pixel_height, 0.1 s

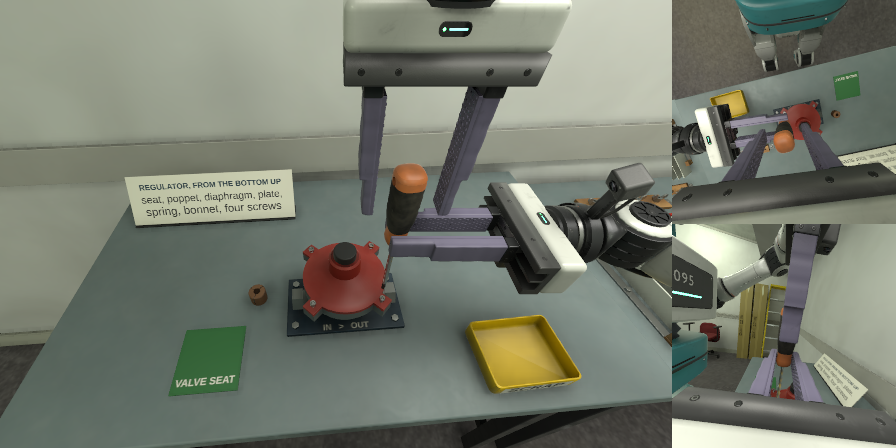R 71 248 225, -100 0 0, 0 0 100, 26. L 70 196 225, 0 100 0, -100 0 0, 64. Base. Head 0 46. Camera 488, 0 72 70, 100 0 0

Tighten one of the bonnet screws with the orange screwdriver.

R398233240500500500474 L402207279500500500460 B500500500 E499500
